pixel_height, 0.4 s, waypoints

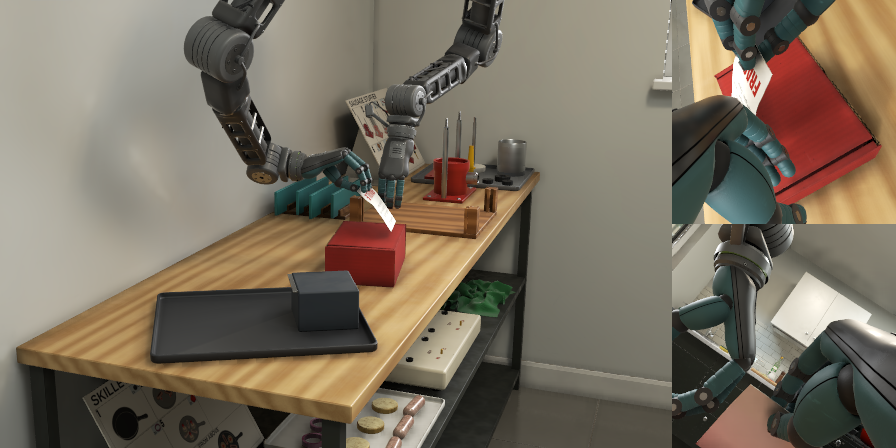R 65 402 1864, 75 64 -14, 64 -76 -10, 0, tips 15 39 123, 21 52 125, 4 51 124, -12 48 122. L 118 448 1963, -3 92 38, 18 -37 91, 26, tips 15 -26 124, 21 -67 126, 4 -67 125, -13 -68 122. Base. Camera 589, 0 25 97, 100 -1 0

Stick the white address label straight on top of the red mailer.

R355206141493497497500t499502499i500498499m500499499r500500500 L385199137500500500499t500500500i500500500m500500500r500500500 B500500500
